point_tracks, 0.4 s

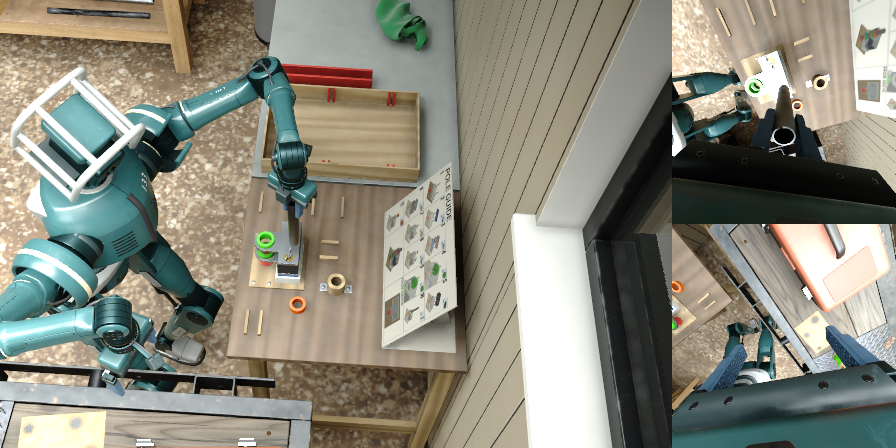R -397 277 1541, -4 54 84, -39 77 -51, 110. L -104 -37 1883, -3 54 84, 82 50 -29, 27. Base. Camera 1871, 4 -54 -84
0: (122.3, 337.7, 1.441)
1: (150.9, 335.4, 1.574)
2: (116.3, 391.8, 1.508)
10: (291.2, 178.6, 1.782)
11: (299.8, 212.6, 1.876)
12: (284.4, 203.0, 1.890)
base: (0.000, 0.000, 0.000)

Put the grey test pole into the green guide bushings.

0: (122.3, 337.7, 1.441)
1: (150.9, 335.4, 1.575)
2: (116.3, 391.7, 1.509)
10: (265.2, 171.6, 1.808)
11: (272.5, 204.1, 1.904)
12: (261.3, 197.6, 1.913)
